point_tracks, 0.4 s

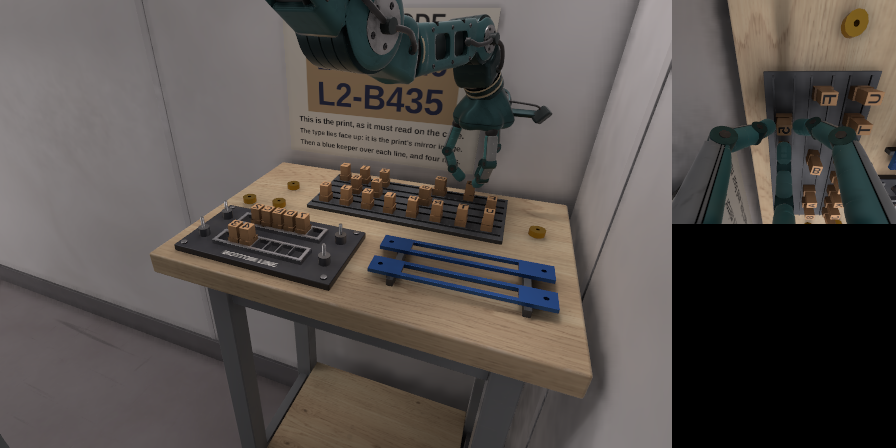R 253 -91 745, 1 87 50, -80 30 -51, 25, tips 0 -21 153, 18 10 153, -18 10 153. Base. Camera 354, -1 -87 -50
0: (483.1, 108.6, 0.686)
1: (479.3, 171.1, 0.757)
2: (464.1, 176.9, 0.734)
3: (0.000, -0.021, 0.153)
4: (0.018, 0.010, 0.153)
5: (-0.018, 0.010, 0.153)
base: (0.000, 0.000, 0.000)

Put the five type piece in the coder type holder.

0: (481.4, 115.6, 0.691)
1: (474.4, 178.2, 0.757)
2: (466.2, 181.5, 0.745)
3: (0.000, -0.015, 0.153)
4: (0.013, 0.007, 0.153)
5: (-0.013, 0.007, 0.153)
